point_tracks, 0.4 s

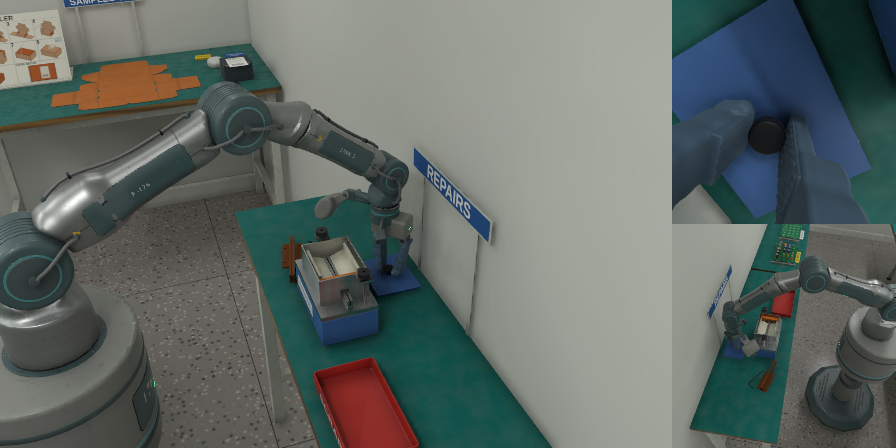R 111 100 1484, 3 85 53, -88 -23 41, 22. Base. Camera 898, -3 -85 -53
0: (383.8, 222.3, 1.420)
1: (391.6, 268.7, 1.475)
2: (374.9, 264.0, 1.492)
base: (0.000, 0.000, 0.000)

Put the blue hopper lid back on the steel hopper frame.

0: (383.7, 202.0, 1.393)
1: (389.7, 249.6, 1.450)
2: (376.7, 246.1, 1.463)
